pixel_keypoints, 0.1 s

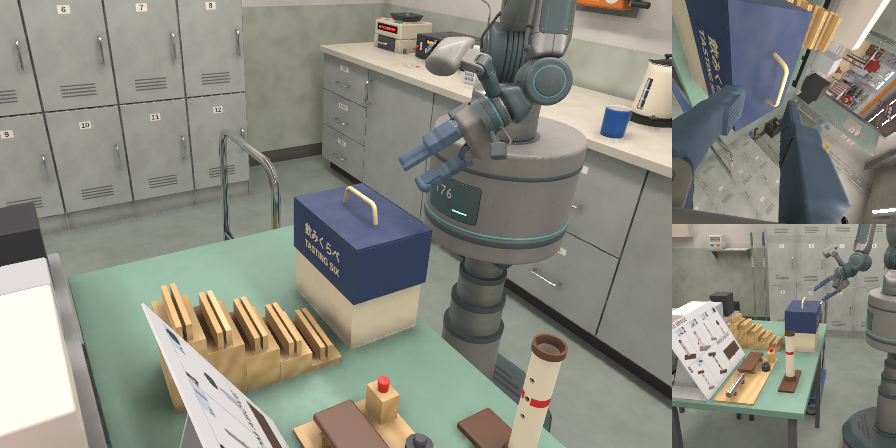R 123 -102 920, -84 51 18, -50 -60 -63, 45. Base. Camera 628, 3 -89 -46

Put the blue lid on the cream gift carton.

done
